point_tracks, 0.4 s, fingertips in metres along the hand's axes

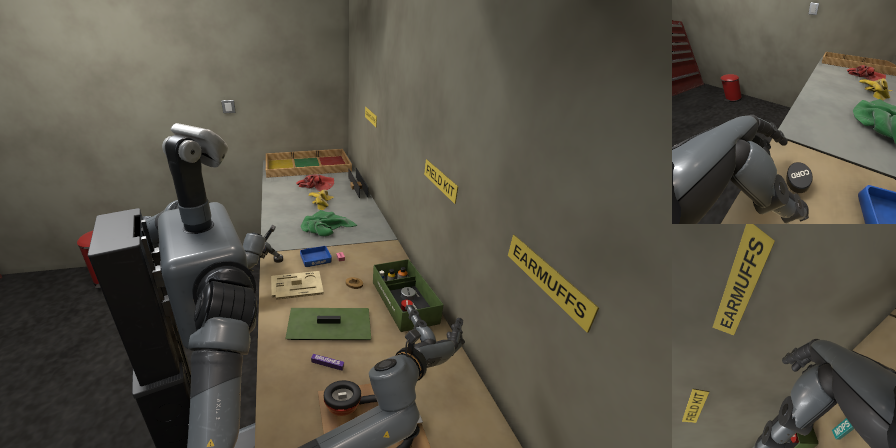R 225 217 852, 10 -51 85, 93 34 10, 96, tips 17 -13 122, 29 106 123, 6 107 125, -18 107 121. L -272 125 1569, 50 47 73, 73 23 -65, 55, tips 17 2 124, 28 -94 125, 6 -44 75, -13 -40 66. Base. Camera 1709, -1 -88 -48
0: (440.5, 360.6, 0.749)
1: (410.0, 309.2, 0.846)
2: (455.9, 325.3, 0.857)
3 thumb: (0.017, -0.013, 0.122)
4 index: (0.029, 0.106, 0.123)
5 middle: (0.006, 0.107, 0.125)
6 ring: (-0.018, 0.107, 0.121)
10: (252.2, 240.0, 1.482)
11: (276.3, 255.0, 1.545)
12: (265.5, 250.0, 1.593)
13 thumb: (0.017, 0.002, 0.124)
14 index: (0.028, -0.094, 0.125)
15 middle: (0.006, -0.044, 0.075)
16 ring: (-0.013, -0.040, 0.066)
base: (0.000, 0.000, 0.000)

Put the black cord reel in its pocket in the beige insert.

0: (440.7, 360.6, 0.749)
1: (410.2, 309.2, 0.846)
2: (456.1, 325.3, 0.857)
4 index: (0.029, 0.106, 0.124)
10: (252.5, 241.3, 1.484)
11: (276.6, 256.1, 1.548)
12: (265.7, 251.1, 1.595)
15 middle: (0.006, -0.043, 0.074)
16 ring: (-0.013, -0.040, 0.067)
